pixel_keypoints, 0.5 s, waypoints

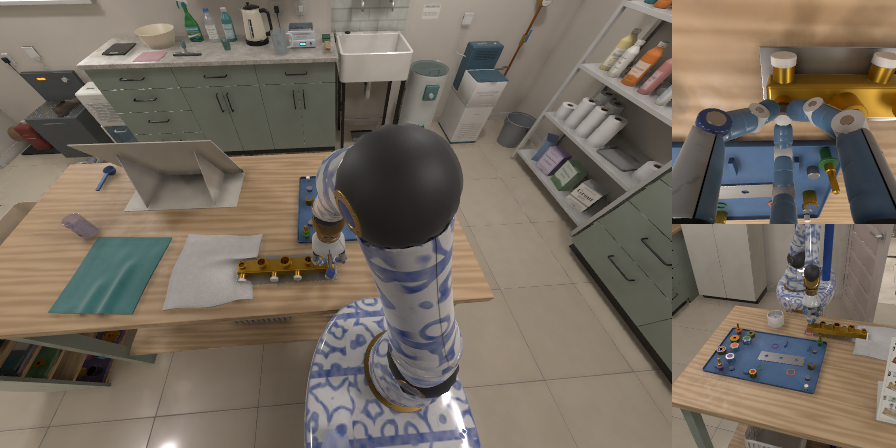R -23 103 725, -3 53 85, -90 -38 21, 11, tips 0 -13 146, 10 6 146, -13 7 146. Base. Head -4 54. Camera 1588, 0 -59 -81

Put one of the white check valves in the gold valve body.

R491511485497545486484537490t500492500i507505501m494504500 B500500500
